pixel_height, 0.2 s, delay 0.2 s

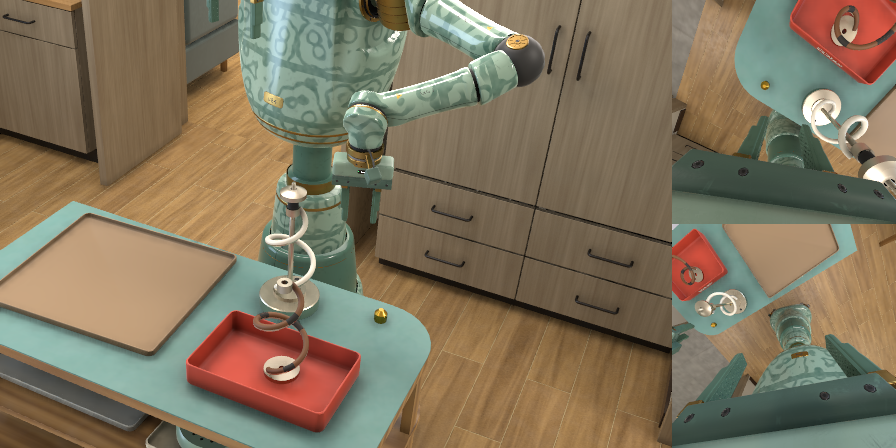R -167 590 1632, 0 100 0, -75 0 66, 110. L 97 862 1377, 0 100 0, -100 0 8, 44. Base. Camera 1108, 3 54 84, 100 -6 0

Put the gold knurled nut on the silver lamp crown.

R233023518 L374256155499493500500
